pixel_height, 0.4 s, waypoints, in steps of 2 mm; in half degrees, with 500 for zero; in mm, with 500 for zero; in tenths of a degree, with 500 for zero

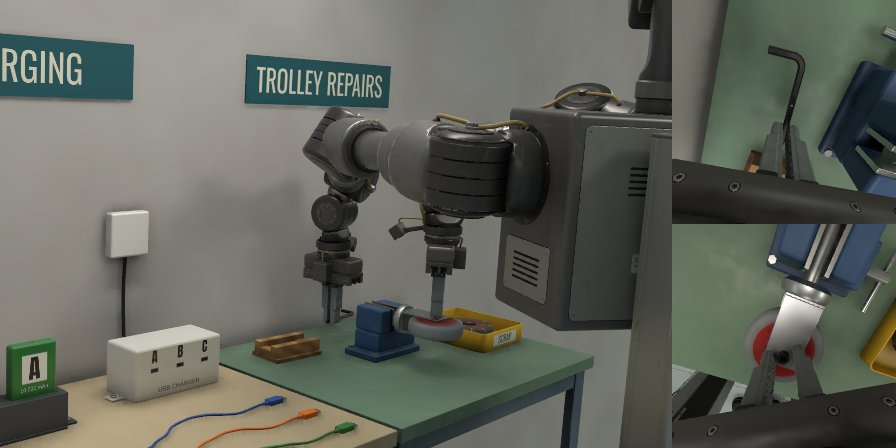R 204 387 1631, 0 100 0, 15 0 99, 22. L 16 447 1765, 2 100 2, 80 -1 -59, 6. Base. Camera 1352, 1 15 99, 100 -6 0

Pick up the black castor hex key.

R436307483500389500500 L326277494509475468495 B500500500
